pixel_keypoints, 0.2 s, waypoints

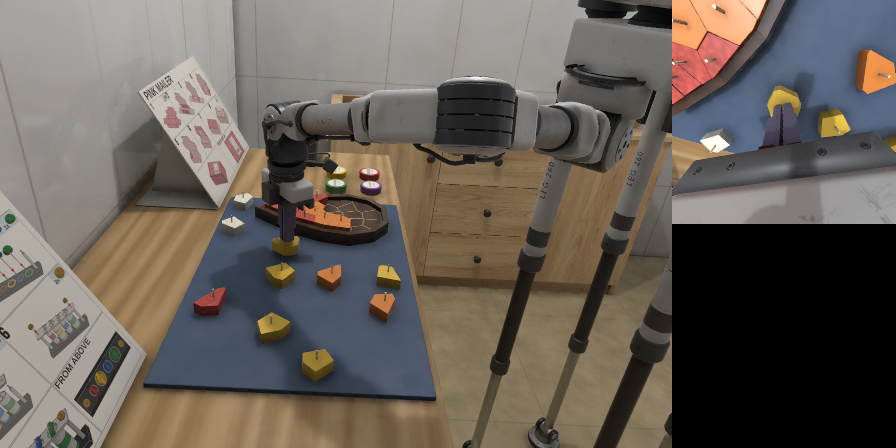R -95 19 968, -4 88 47, 59 40 -70, 2. Base. Camera 531, 5 -88 -47

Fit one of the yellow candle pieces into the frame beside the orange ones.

R451405489450490488453495491
